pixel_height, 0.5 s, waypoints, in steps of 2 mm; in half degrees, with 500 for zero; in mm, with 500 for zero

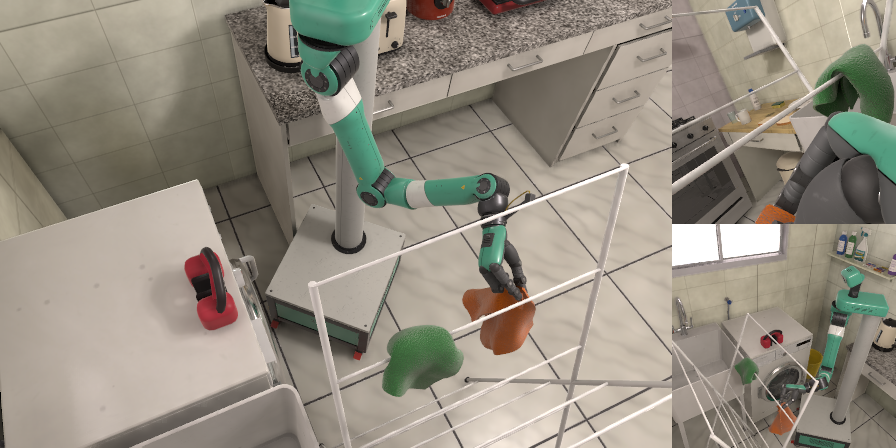R 441 1156 580, 51 57 -64, -69 -17 -70, 0, tips 25 38 153, 26 60 154, 9 56 79. Camera 2288, 0 83 56, 100 0 0

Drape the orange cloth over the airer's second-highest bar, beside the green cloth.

R515292566t499534487i506469484m500500500
